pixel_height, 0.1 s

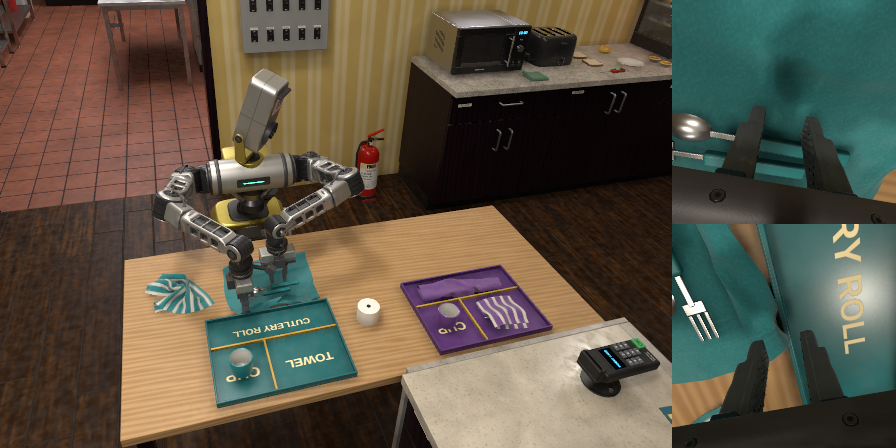R -227 1119 1133, 0 100 0, 29 0 -96, 28. L -143 1161 1298, 0 100 0, 95 0 30, 31. Base. Camera 1178, 2 58 81, 100 -4 0

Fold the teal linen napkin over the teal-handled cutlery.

R243302060 L277278018500500500500
